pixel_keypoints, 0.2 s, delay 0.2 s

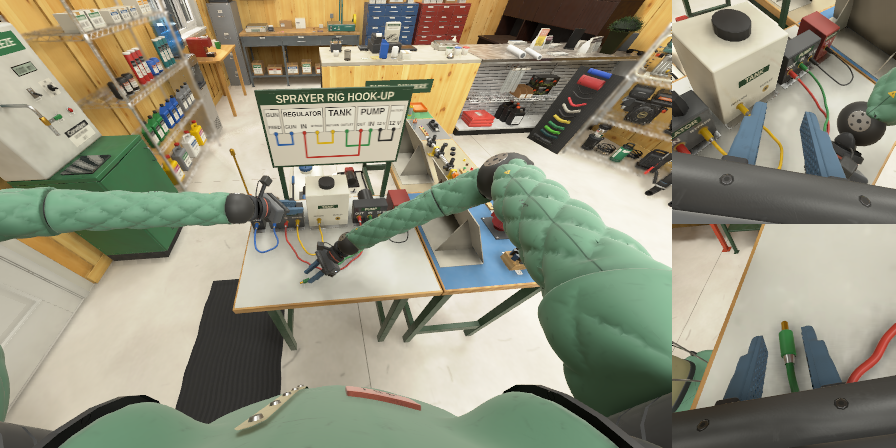R -104 204 884, -75 63 21, -41 -68 60, 34. L -139 -59 778, 64 -8 76, 66 56 -50, 34. Base. Head -1 48. Camera 835, 0 -66 -75

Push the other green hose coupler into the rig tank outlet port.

R494554515474589516470572516 L429474500 B500500500
